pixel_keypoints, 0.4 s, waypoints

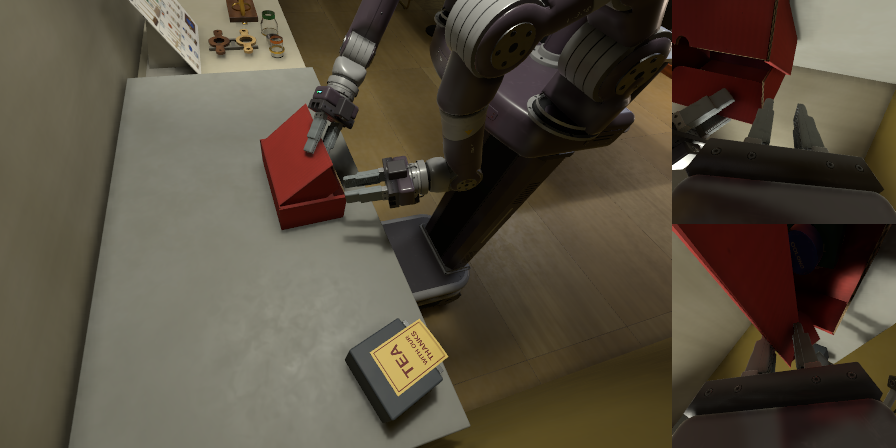R -42 -160 673, -39 91 10, 69 22 69, 27. L 30 -72 639, -98 15 13, 5 83 -56, 30. Base. Camera 615, 9 -57 -81

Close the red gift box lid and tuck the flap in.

R512335561479394532493411544 L595461411534504421529463405 B500500500
